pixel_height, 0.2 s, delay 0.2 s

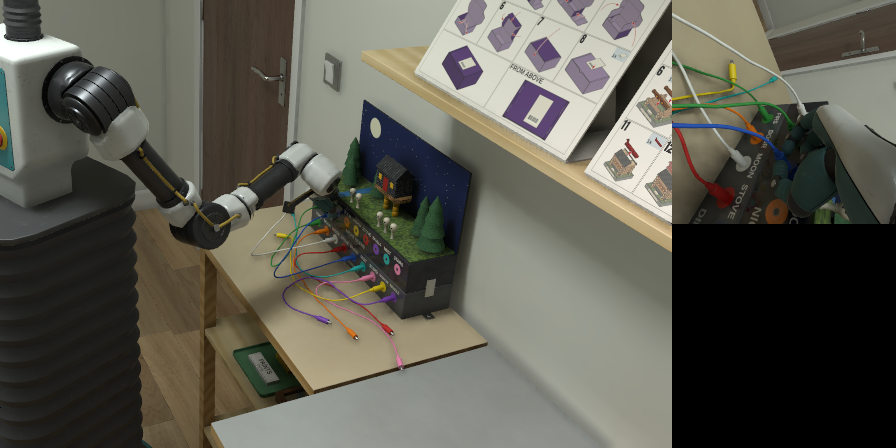R 66 962 1838, 48 83 27, -49 0 87, 1, tips 20 35 108, 19 57 108, 7 45 63, -10 43 56, -22 42 51. Base. Camera 1067, 4 47 88, 100 -8 0

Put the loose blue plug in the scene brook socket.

R331215104500500500512t499491500i499510500m500499505r500499502l501498502 B500500500
